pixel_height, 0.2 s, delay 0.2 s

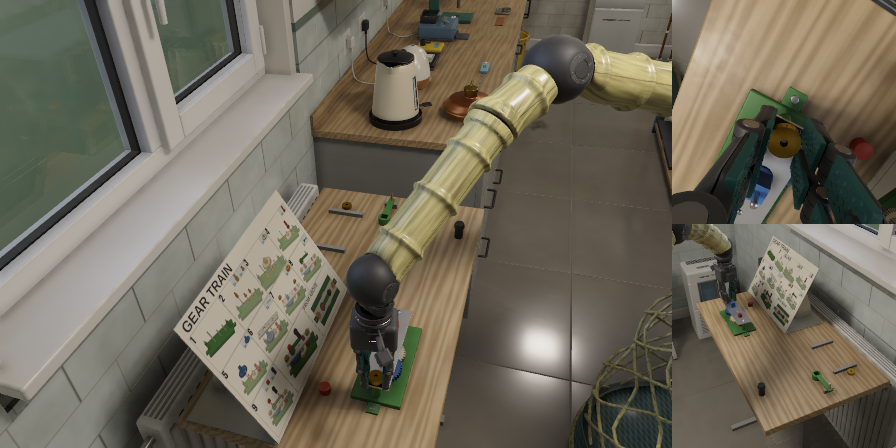R 24 843 665, 0 100 0, -99 0 12, 25. Camera 924, -4 60 80, 100 6 0

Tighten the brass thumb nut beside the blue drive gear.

R375371081500511500489
